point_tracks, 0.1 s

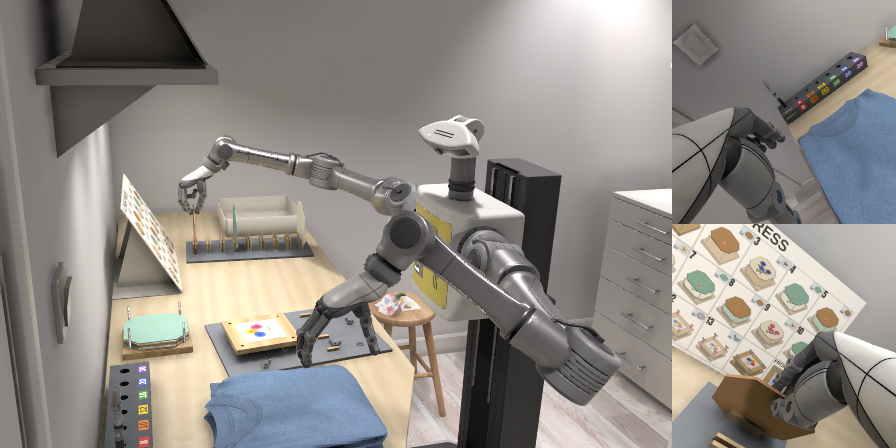R -471 -47 2185, -2 96 30, -98 4 -21, 3, tips 17 40 134, 26 59 135, 7 60 135, -11 43 71. L 6 215 1128, -2 95 30, 96 -6 26, 104, tips 9 10 133, 25 -112 135, 7 -113 135, -11 -113 131. Base. Camera 772, 2 -95 -30
0: (191.1, 173.2, 2.150)
1: (196.1, 208.5, 2.188)
2: (188.9, 208.8, 2.183)
3: (0.017, 0.040, 0.134)
4: (0.026, 0.059, 0.135)
5: (0.007, 0.060, 0.135)
6: (-0.011, 0.043, 0.071)
10: (340.4, 283.8, 1.092)
11: (373.0, 345.1, 1.144)
12: (303.2, 352.9, 1.111)
13: (0.009, 0.010, 0.133)
14: (0.025, -0.112, 0.135)
15: (0.007, -0.113, 0.135)
16: (-0.011, -0.113, 0.131)
base: (0.000, 0.000, 0.000)

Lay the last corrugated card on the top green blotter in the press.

0: (190.2, 166.8, 2.142)
1: (195.1, 202.4, 2.180)
2: (188.9, 202.6, 2.175)
3: (0.017, 0.039, 0.134)
4: (0.025, 0.059, 0.135)
5: (0.007, 0.055, 0.135)
6: (-0.011, 0.044, 0.071)
10: (340.2, 283.7, 1.092)
11: (372.9, 344.9, 1.144)
12: (303.0, 352.8, 1.112)
